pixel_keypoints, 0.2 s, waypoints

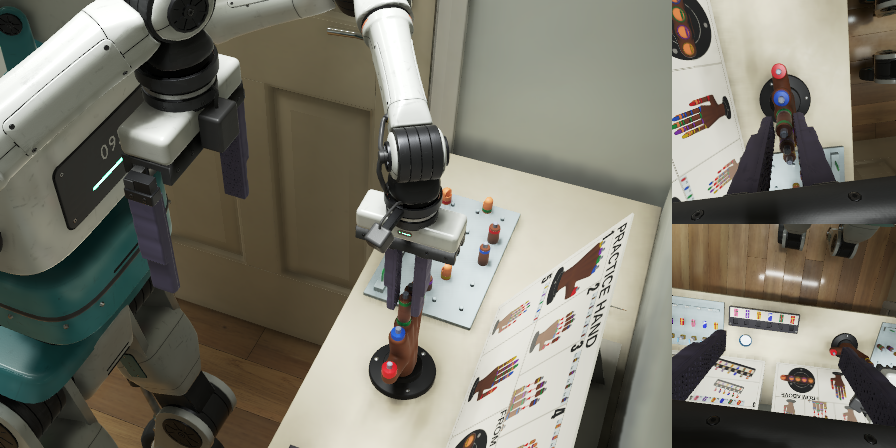R -130 5 873, 1 71 70, 40 -65 65, 128. L 93 104 1202, 1 71 70, -92 -26 28, 22. Base. Camera 1094, -1 -71 -70

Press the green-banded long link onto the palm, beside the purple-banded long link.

R352363500 L572520500550606501586622499
